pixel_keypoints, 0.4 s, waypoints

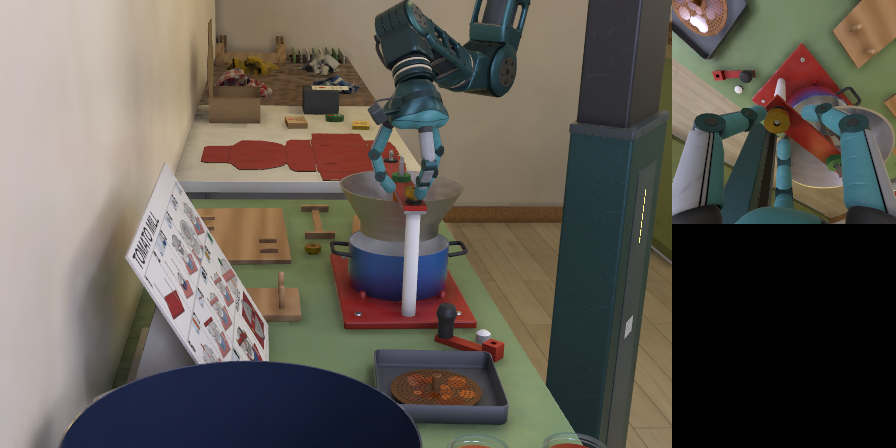R 116 -61 1461, -2 96 29, -31 -28 91, 48, tips 0 -32 152, 28 16 153, -28 16 152. Base. Camera 1356, 2 -96 -30

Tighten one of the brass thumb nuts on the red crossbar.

R561321511567444510550427512t500500500i500501499m500500500 B500500500
